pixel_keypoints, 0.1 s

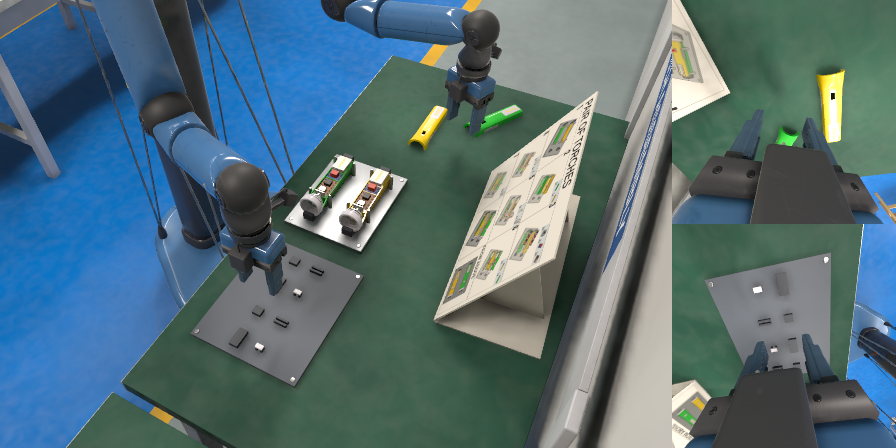R -130 95 1034, 2 65 76, -88 -35 33, 50. L 283 -229 1333, 2 66 75, -62 -58 52, 57. Base. Camera 940, -2 -66 -75

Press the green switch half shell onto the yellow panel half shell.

R415514500 L648262519627317519651343518 B500500500
